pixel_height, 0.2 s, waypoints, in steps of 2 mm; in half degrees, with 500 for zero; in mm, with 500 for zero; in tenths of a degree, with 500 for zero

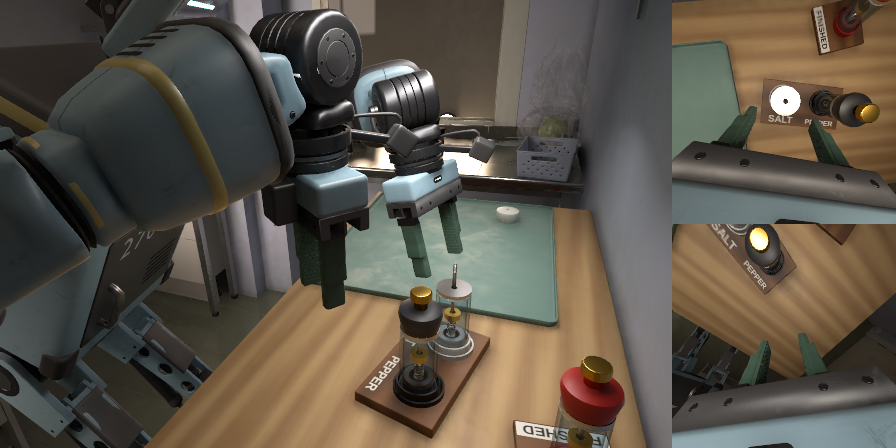R -27 232 380, 0 100 0, 48 0 -88, 39. L 125 296 541, 20 96 -19, -67 0 -74, 73. Base. Camera 1272, -2 41 91, 100 5 0

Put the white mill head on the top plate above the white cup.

R320282519500501501500 L431227503500500500500 B500500500
